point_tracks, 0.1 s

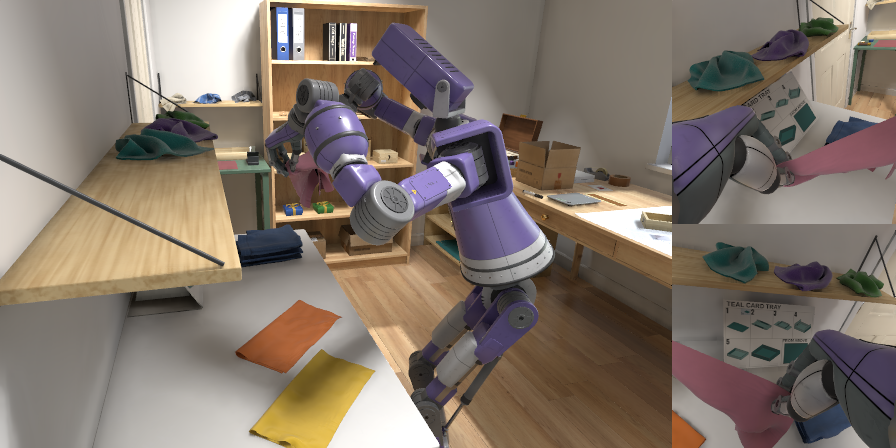R -47 -206 1346, -11 99 0, -96 -10 24, 0, tips 15 38 125, 21 49 125, 5 55 126, -13 51 122. L -110 -138 1156, 11 76 64, 94 14 -32, 0, tips 15 -43 124, 22 -51 126, 5 -49 125, -13 -47 121. Base. Camera 1460, 2 -94 -33
0: (322.7, 107.3, 1.346)
1: (321.5, 149.9, 1.343)
2: (314.7, 149.5, 1.348)
3: (0.015, 0.038, 0.125)
4: (0.021, 0.049, 0.125)
5: (0.005, 0.055, 0.126)
6: (-0.013, 0.051, 0.122)
10: (280.2, 121.3, 1.078)
11: (293.0, 166.1, 1.152)
12: (285.5, 165.3, 1.159)
13: (0.015, -0.043, 0.124)
14: (0.022, -0.051, 0.126)
15: (0.005, -0.049, 0.125)
16: (-0.013, -0.047, 0.121)
base: (0.000, 0.000, 0.000)

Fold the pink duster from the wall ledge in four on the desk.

0: (322.8, 107.3, 1.346)
1: (321.7, 149.9, 1.343)
2: (314.8, 149.4, 1.348)
3: (0.016, 0.051, 0.121)
4: (0.020, 0.040, 0.122)
5: (0.005, 0.058, 0.126)
6: (-0.013, 0.053, 0.122)
10: (280.3, 121.3, 1.078)
11: (293.1, 166.1, 1.152)
12: (285.5, 165.3, 1.159)
13: (0.020, -0.076, 0.106)
14: (0.019, -0.030, 0.115)
15: (0.005, -0.039, 0.119)
